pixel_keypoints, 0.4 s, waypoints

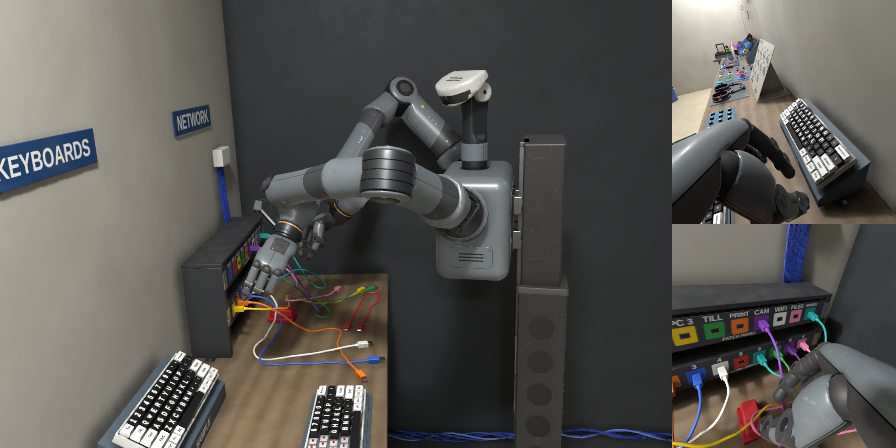R -78 82 1637, -31 95 -4, -57 -15 81, 10, tips 26 28 124, 25 64 125, 6 44 75, -13 40 67. L -182 148 1293, -41 88 26, 8 -25 97, 9, tips 25 -28 124, 25 -64 125, 6 -43 75, -13 -40 67. Base. Camera 674, -5 -97 -25

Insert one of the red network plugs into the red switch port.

R494513495494579488482577485t500500500i500500500m500500500r500500500 L436529500417596502414605498t500501500i500500500r500500500 B500500500
